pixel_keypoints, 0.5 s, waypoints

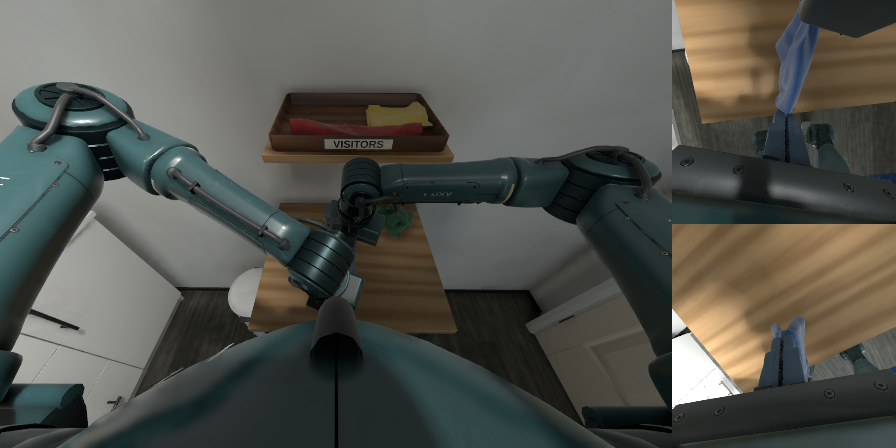R 31 49 524, -4 54 84, 93 32 -16, 2. L -12 134 446, 2 43 90, 94 30 -17, 2. Base. Head 0 48. Camera 597, 0 -67 -74

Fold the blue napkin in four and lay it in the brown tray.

R531477396516517427527529418 L476565407491593429479579439 B500500500 E501500
